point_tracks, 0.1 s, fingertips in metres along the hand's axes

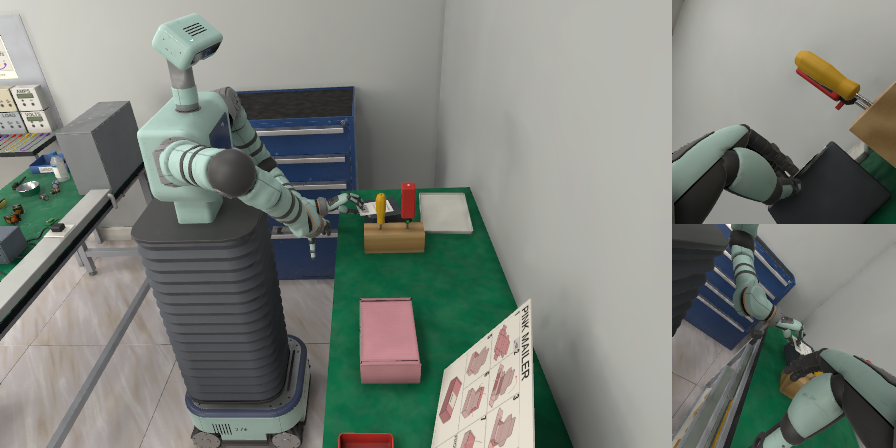R -46 56 1328, 10 75 65, 32 -64 69, 81, tips 13 -10 103, 18 89 104, 4 90 105. L 82 -50 1602, 84 35 42, -51 77 38, 2, tips 13 -32 105, 18 -46 106, 3 -47 105. Base. Camera 1745, -6 -84 -55
0: (313.2, 209.9, 1.250)
1: (312.4, 255.1, 1.293)
2: (324.7, 231.0, 1.363)
3 thumb: (0.013, -0.010, 0.103)
4 index: (0.018, 0.089, 0.104)
5 middle: (0.004, 0.090, 0.105)
10: (329.4, 194.8, 1.552)
11: (357.5, 210.6, 1.606)
12: (360.9, 205.6, 1.598)
13 thumb: (0.013, -0.032, 0.105)
14 index: (0.018, -0.046, 0.106)
15 middle: (0.003, -0.047, 0.105)
base: (0.000, 0.000, 0.000)

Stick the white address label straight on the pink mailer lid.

0: (313.2, 209.8, 1.251)
1: (312.4, 255.0, 1.294)
2: (324.8, 231.0, 1.364)
3 thumb: (0.013, -0.010, 0.104)
5 middle: (0.003, 0.089, 0.106)
10: (329.5, 194.9, 1.552)
11: (357.7, 210.5, 1.606)
12: (360.8, 205.9, 1.598)
13 thumb: (0.014, -0.050, 0.099)
14 index: (0.017, -0.038, 0.102)
15 middle: (0.004, -0.041, 0.103)
